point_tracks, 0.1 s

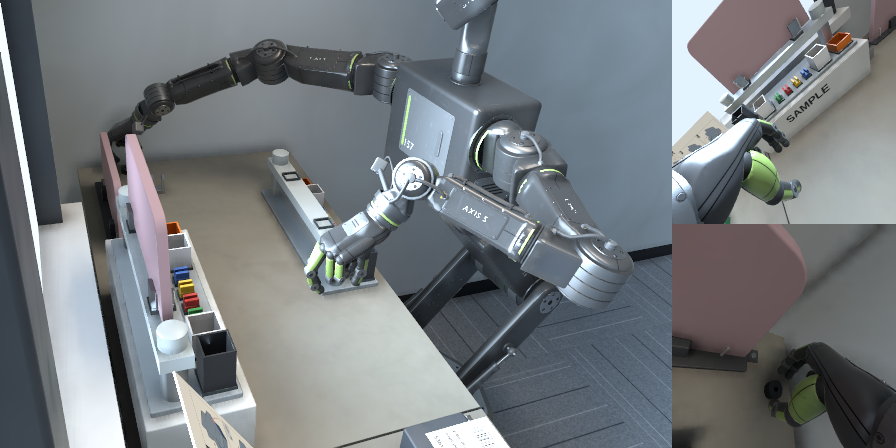R -561 -168 1744, -9 76 64, -99 -15 5, 38, tips 15 20 124, 24 74 125, 6 74 125, -10 40 66, -21 39 59. L 3 96 1102, -10 85 52, 94 -8 32, 51, tips 15 -14 124, 24 -80 125, 6 -80 125, -10 -41 66, -21 -39 60. Base. Camera 879, 10 -84 -53
0: (118.8, 121.3, 1.667)
1: (135.2, 161.7, 1.743)
2: (113.9, 158.4, 1.746)
3: (0.015, 0.020, 0.124)
4: (0.024, 0.074, 0.125)
5: (0.006, 0.074, 0.125)
6: (-0.010, 0.040, 0.066)
7: (-0.021, 0.039, 0.059)
10: (344.1, 219.6, 1.039)
11: (356.2, 277.8, 1.113)
12: (316.4, 282.5, 1.090)
13: (0.015, -0.014, 0.124)
14: (0.024, -0.080, 0.125)
15: (0.006, -0.080, 0.125)
16: (-0.010, -0.041, 0.066)
17: (-0.021, -0.039, 0.060)
base: (0.000, 0.000, 0.000)

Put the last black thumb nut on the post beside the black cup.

0: (119.5, 127.2, 1.676)
1: (134.2, 166.8, 1.752)
2: (116.2, 164.1, 1.755)
3: (0.015, 0.024, 0.125)
4: (0.024, 0.070, 0.126)
5: (0.006, 0.069, 0.125)
7: (-0.021, 0.039, 0.060)
10: (344.0, 219.5, 1.039)
11: (356.2, 277.7, 1.113)
12: (316.2, 282.4, 1.090)
13: (0.015, -0.013, 0.124)
16: (-0.010, -0.041, 0.065)
17: (-0.021, -0.039, 0.059)
